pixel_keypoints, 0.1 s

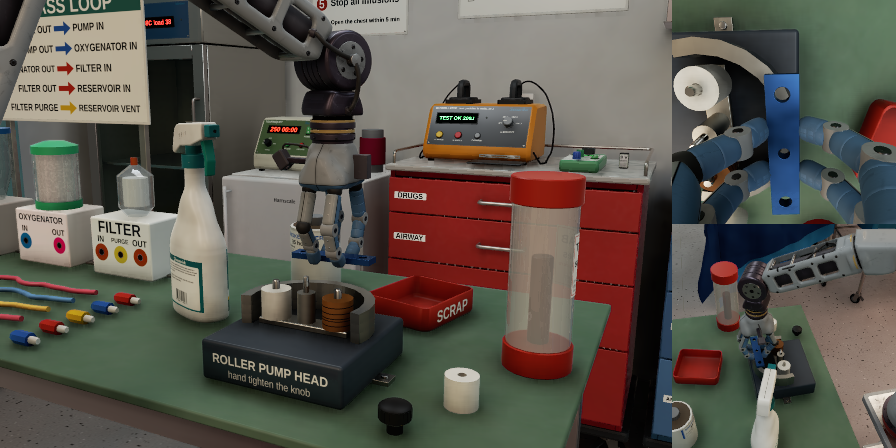R -4 39 897, 0 98 19, 46 -17 87, 18, tips 18 -17 146, 18 17 146, -18 17 146, -18 -17 146. Base. Camera 352, 0 -98 -20

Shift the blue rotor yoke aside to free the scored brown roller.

R497435508493569516501563502t500509496i500487495m500489496r500511496 B500500500
